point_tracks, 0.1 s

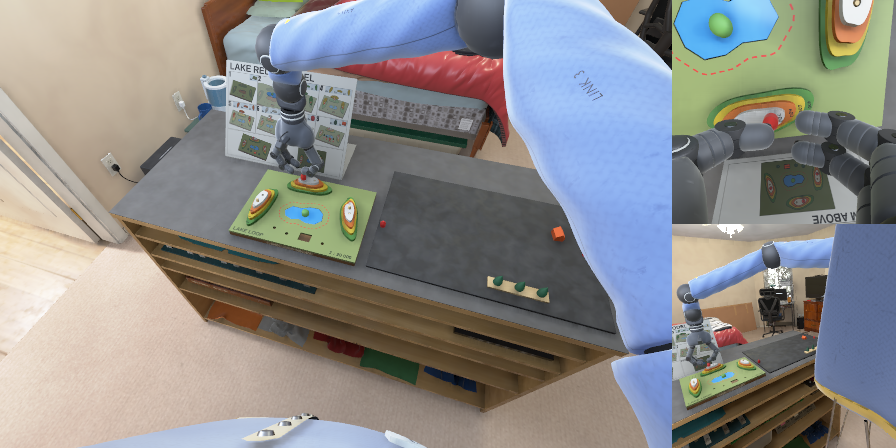R -108 -156 938, 0 63 78, -88 -37 29, 16, tips 0 -20 158, 15 19 159, -15 18 159. Base. Camera 717, 0 -62 -78
0: (294.6, 136.2, 0.845)
1: (303.7, 172.3, 0.933)
2: (293.3, 168.4, 0.943)
3: (0.000, -0.020, 0.158)
4: (0.015, 0.019, 0.159)
5: (-0.015, 0.018, 0.159)
base: (0.000, 0.000, 0.000)

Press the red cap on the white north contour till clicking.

0: (310.5, 137.5, 0.831)
1: (315.6, 172.8, 0.923)
2: (309.4, 170.9, 0.928)
3: (0.000, -0.012, 0.153)
4: (0.015, 0.011, 0.156)
5: (-0.015, 0.009, 0.156)
